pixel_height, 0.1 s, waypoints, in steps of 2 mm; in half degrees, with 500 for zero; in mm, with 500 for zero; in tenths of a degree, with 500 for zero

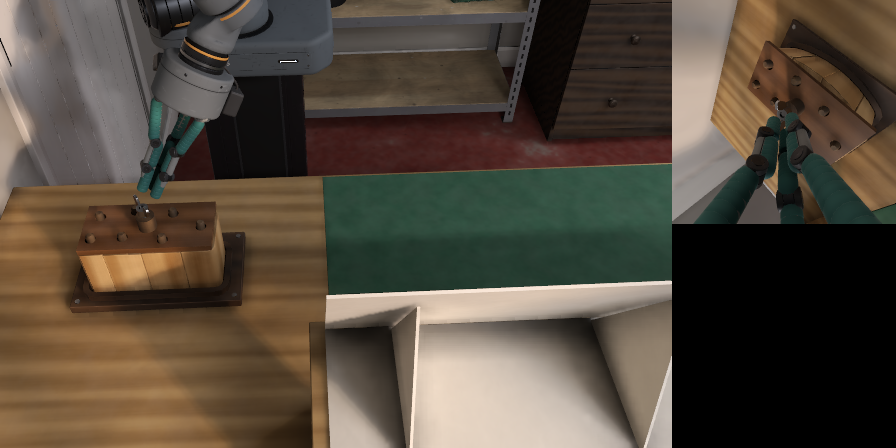R -274 674 718, -44 83 -33, 11 42 90, 9. Base. Camera 1718, 0 73 69, 100 1 0

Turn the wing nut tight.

R151186522517500477501 B500500500
